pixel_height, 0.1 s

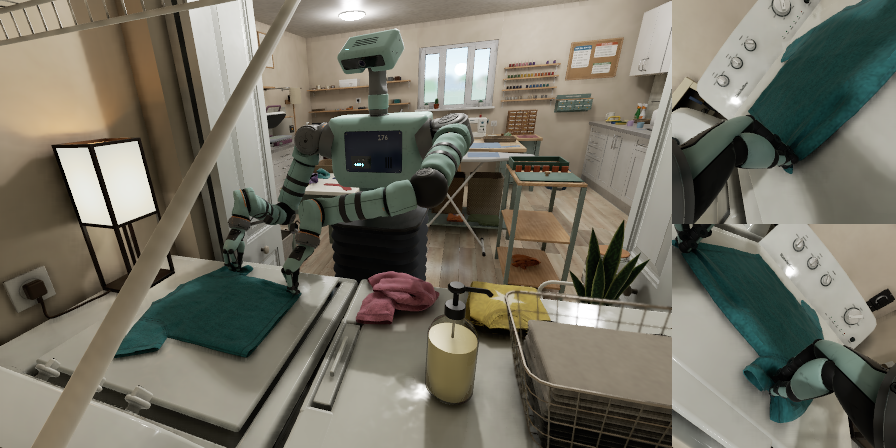R -317 443 859, -1 100 0, -38 -1 -93, 0, tips 12 32 105, 18 41 105, 3 41 106. L -130 445 726, 0 100 0, 51 0 86, 0, tips 11 -42 104, 18 -38 104, 3 -42 105. Base. Camera 470, -2 35 94, 100 6 0

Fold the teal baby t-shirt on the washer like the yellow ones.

R236268024500500500500t507541474i497476485m501484490 L295290020500500500500t508464477i497522486m501512493 B500500500
